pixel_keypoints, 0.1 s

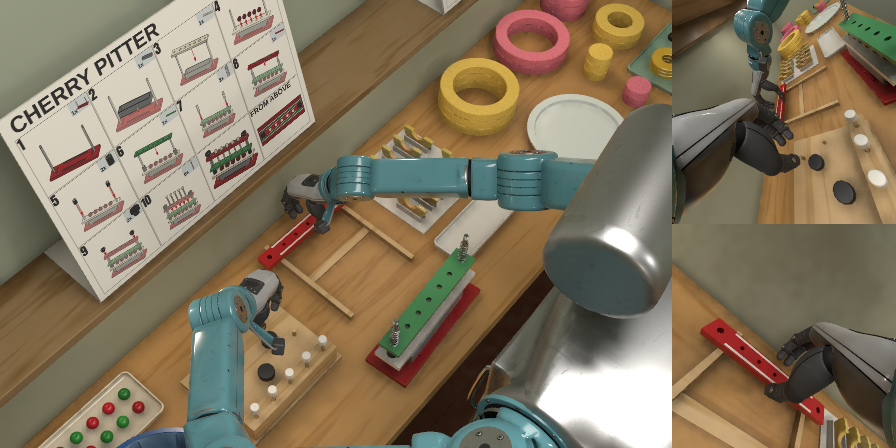R -55 -10 1650, 0 58 81, -74 -55 39, 41, tips 15 19 125, 24 75 125, 6 75 125. L -116 149 1447, 2 52 85, -28 82 -50, 24, tips 14 -28 124, 24 -66 125, 7 -67 126. Base. Camera 1383, 0 -58 -82

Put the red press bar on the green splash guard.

R468439507483513506458484508t500500500i500500500m500500500 L422582500424652499433614501t500500500i500499500m500500500
